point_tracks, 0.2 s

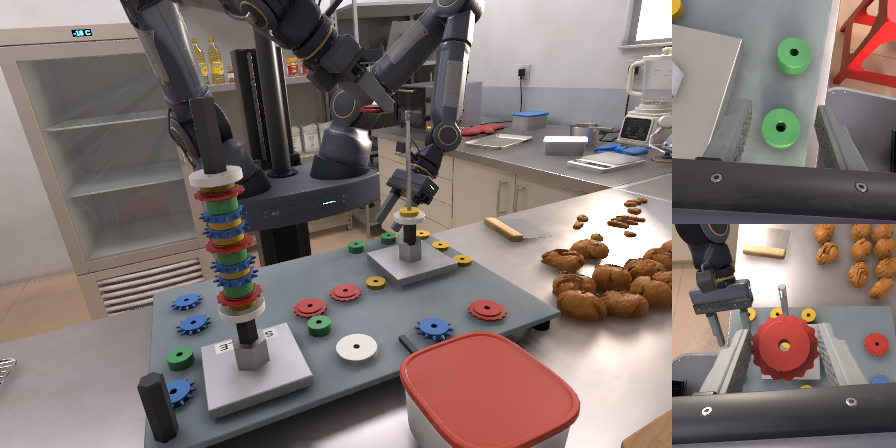R 63 -200 663, 69 49 53, 44 29 -85, 53. L 117 -5 900, -55 83 -5, -49 -28 83, 51. Base. Camera 1213, -8 -93 -36
0: (322.0, 47.8, 0.599)
1: (362.6, 100.0, 0.694)
2: (386.1, 101.8, 0.632)
10: (416.8, 176.2, 0.906)
11: (378.2, 216.5, 0.930)
12: (397.4, 225.3, 0.871)
base: (0.000, 0.000, 0.000)

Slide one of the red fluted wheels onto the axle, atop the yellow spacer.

0: (346.1, 39.2, 0.605)
1: (381.4, 92.0, 0.701)
2: (405.7, 92.4, 0.648)
10: (416.9, 176.1, 0.906)
11: (378.2, 216.4, 0.929)
12: (397.4, 225.2, 0.871)
